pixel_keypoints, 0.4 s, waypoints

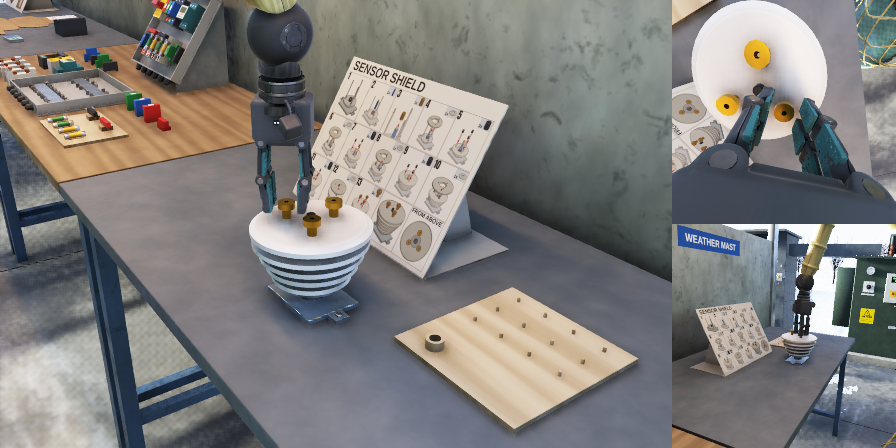R -72 -42 991, 0 90 43, -100 -3 8, 36. Camera 555, 0 -90 -43

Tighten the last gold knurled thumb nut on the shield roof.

R447325495467447496432446495
